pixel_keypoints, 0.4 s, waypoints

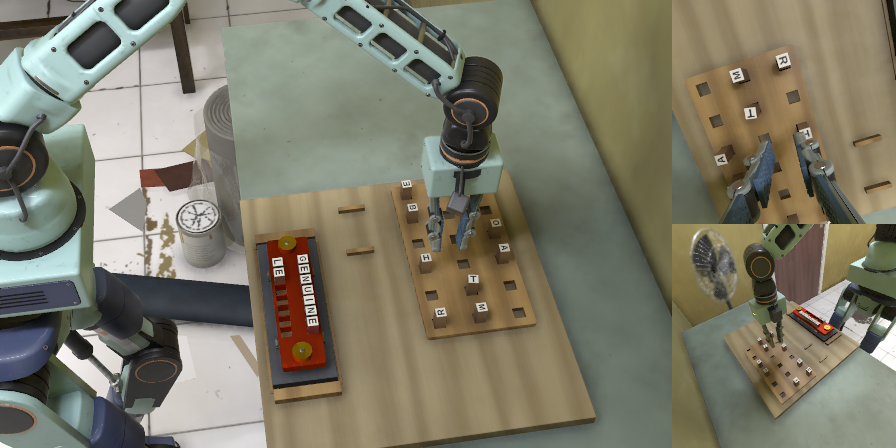R 164 17 1332, -1 62 78, -99 8 -7, 26. Base. Camera 1162, 0 -62 -78

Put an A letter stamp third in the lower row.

R677433516680511514649515515 B500500500
